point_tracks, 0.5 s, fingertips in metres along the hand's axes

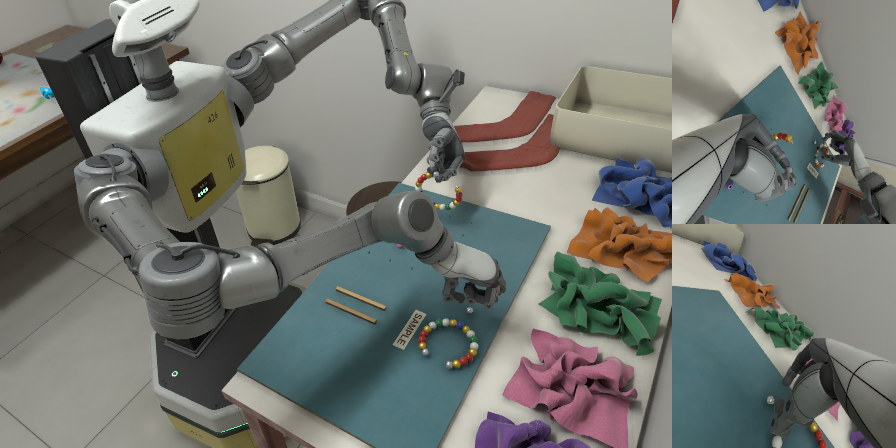R 240 136 941, 12 75 65, 98 2 -20, 10, tips 17 32 122, 18 70 123, 7 47 80, -11 44 71. L 205 -105 1085, -44 67 -60, -63 -70 -33, 1, tips 17 -38 134, 17 -63 135, 7 -49 68, -11 -47 60. Camera 786, -11 -75 -65
0: (473.9, 250.9, 0.864)
1: (461.6, 299.3, 0.944)
2: (479.3, 300.1, 0.938)
3 thumb: (0.017, 0.032, 0.122)
4 index: (0.018, 0.070, 0.123)
5 middle: (0.007, 0.047, 0.080)
6 ring: (-0.011, 0.044, 0.071)
10: (453.1, 137.7, 1.157)
11: (432.2, 167.6, 1.082)
12: (438.1, 175.3, 1.089)
13 thumb: (0.017, -0.038, 0.134)
14 index: (0.017, -0.063, 0.135)
15 middle: (0.007, -0.049, 0.068)
16 ring: (-0.011, -0.047, 0.060)

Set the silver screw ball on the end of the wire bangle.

0: (472.6, 265.6, 0.887)
1: (460.7, 311.5, 0.968)
2: (478.2, 312.5, 0.962)
4 index: (0.018, 0.069, 0.123)
6 ring: (-0.011, 0.044, 0.072)
10: (453.2, 137.8, 1.157)
11: (432.5, 168.0, 1.082)
12: (438.1, 175.2, 1.088)
13 thumb: (0.024, -0.053, 0.129)
14 index: (0.020, -0.046, 0.128)
